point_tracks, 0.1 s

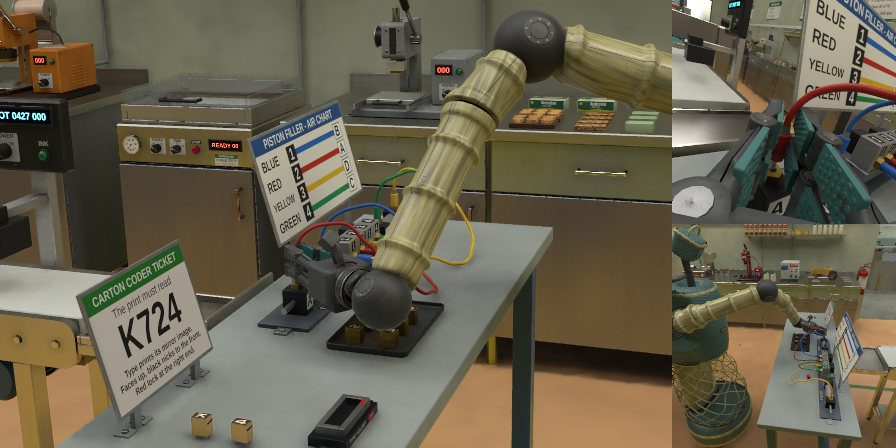R -59 59 1710, -54 -22 81, 84 -16 52, 13. Camera 617, -3 -96 -27
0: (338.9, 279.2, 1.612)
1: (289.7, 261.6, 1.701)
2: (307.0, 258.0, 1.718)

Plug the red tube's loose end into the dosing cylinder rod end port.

0: (339.3, 283.0, 1.615)
1: (293.5, 264.7, 1.708)
2: (304.1, 262.4, 1.718)
